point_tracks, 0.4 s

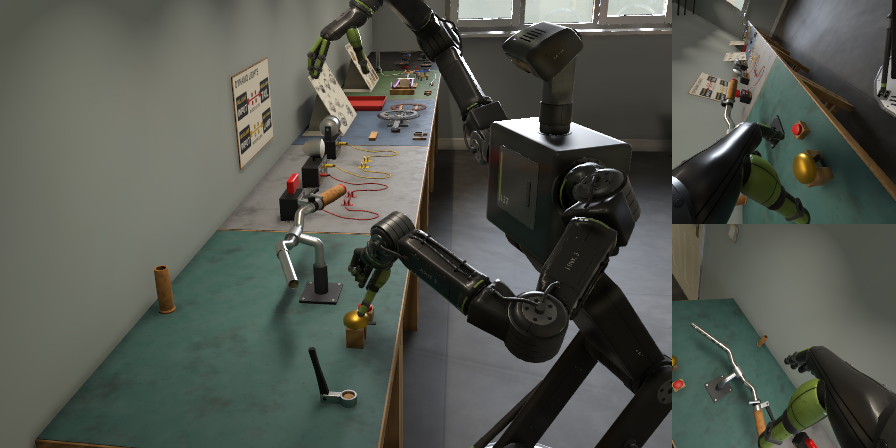R 10 -347 1519, 4 93 37, -97 13 -22, 96, tips 15 -12 123, 21 106 124, 4 106 125, -13 107 122, -28 104 102. L 58 150 1370, -36 85 39, -12 37 -92, 96, tips 15 12 123, 23 -106 124, 6 -106 125, -10 -40 66, -21 -39 59. Base. Camera 765, -4 -93 -37
0: (337.4, 15.1, 1.474)
1: (363.9, 68.2, 1.531)
2: (314.6, 72.3, 1.506)
3: (0.015, -0.012, 0.123)
4: (0.021, 0.106, 0.124)
5: (0.004, 0.106, 0.125)
6: (-0.013, 0.107, 0.122)
7: (-0.028, 0.104, 0.102)
10: (386.3, 247.4, 1.324)
11: (361.1, 310.2, 1.317)
12: (365.5, 283.5, 1.423)
13: (0.015, 0.012, 0.123)
14: (0.023, -0.106, 0.124)
15: (0.006, -0.106, 0.125)
16: (-0.010, -0.040, 0.066)
17: (-0.021, -0.039, 0.059)
base: (0.000, 0.000, 0.000)

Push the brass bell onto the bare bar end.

0: (337.4, 15.2, 1.474)
1: (363.9, 68.2, 1.531)
2: (314.5, 72.3, 1.506)
10: (389.0, 250.2, 1.325)
11: (361.9, 312.0, 1.320)
12: (368.1, 285.1, 1.426)
15: (0.005, -0.106, 0.125)
16: (-0.010, -0.041, 0.066)
